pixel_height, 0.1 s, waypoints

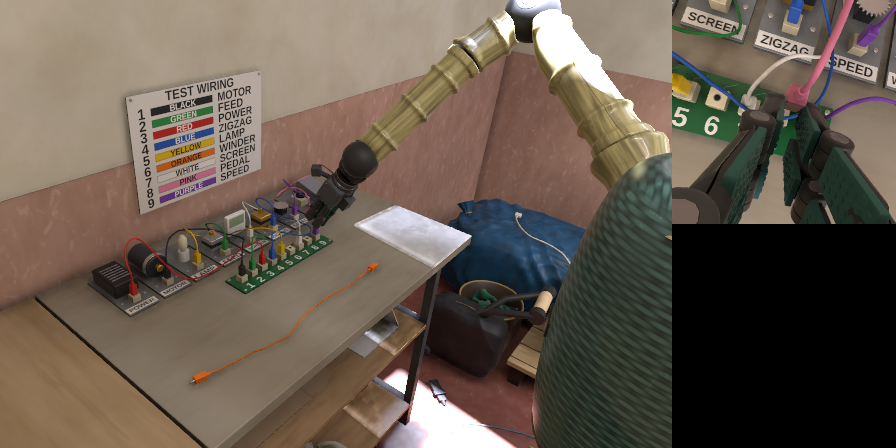R 0 673 1209, -40 86 31, 62 0 78, 12. Base. Camera 773, 4 50 87, 100 -7 0

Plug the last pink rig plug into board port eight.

R316216101500500500488 B500500501
